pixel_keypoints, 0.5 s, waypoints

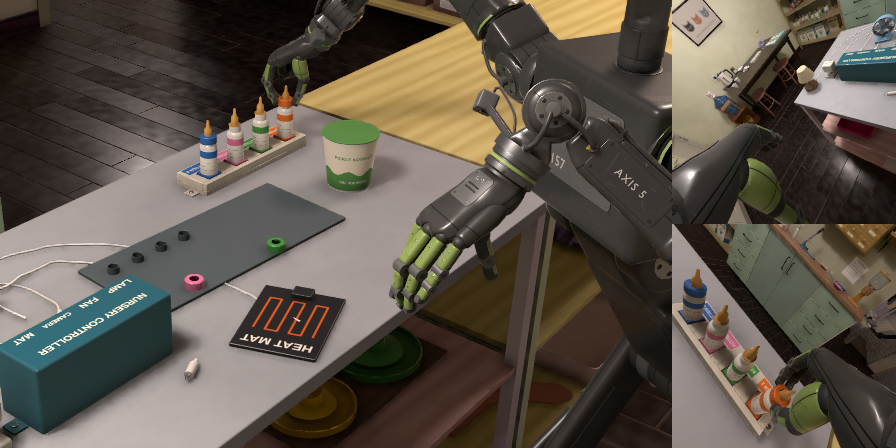R -101 -253 2254, -6 87 48, -96 -19 23, 23, tips 15 28 124, 24 66 125, 6 67 125, -10 43 56, -22 42 51. L 122 64 1247, -4 87 48, 90 -18 39, 96, tips 15 12 123, 21 -106 124, 4 -106 125, -13 -107 122, -28 -104 102. Base. Camera 1840, 4 -87 -48

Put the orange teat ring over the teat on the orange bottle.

R451228500454316497446309502t501516496i499493498m500493498r500499500l501499500 L617441500652569500562599500 B500500500
